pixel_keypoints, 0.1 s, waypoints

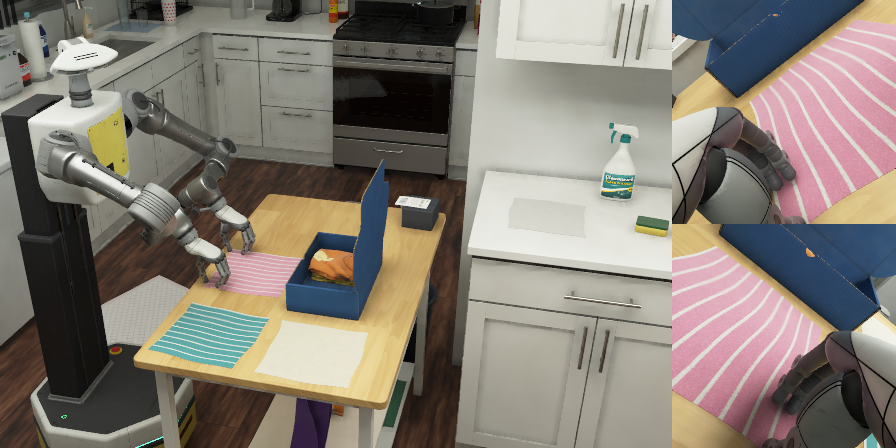R -377 171 2391, 0 90 44, 97 10 -21, 31, tips 15 26 134, 25 74 135, 6 74 135, -11 74 131. L -328 83 2566, 0 89 45, -97 -11 21, 33, tips 14 -25 134, 25 -75 135, 7 -74 135, -11 -74 132. Base. Camera 1245, 0 -89 -45

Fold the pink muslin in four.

R377531500373581499385584500t501505500i500494500m500494500r500493500 L401488500396536499408538500t501495500i500505500m500506500r500508500 B499500500
